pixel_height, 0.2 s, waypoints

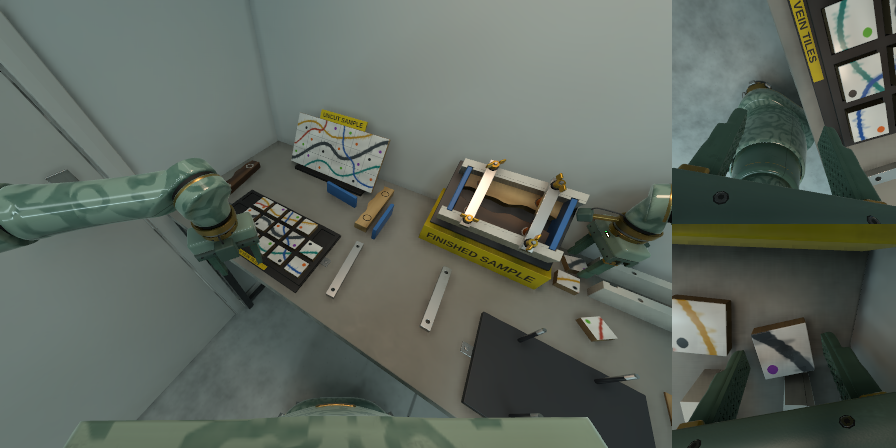R 634 505 307, -2 100 1, 31 0 95, 64. L -209 429 258, 0 100 -1, 91 0 40, 64. Base. Head 0 49. Camera 531, 0 76 65, 100 0 0

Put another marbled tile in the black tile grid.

R577262021500500500500 L240262102498500500500 B499500500 E498500
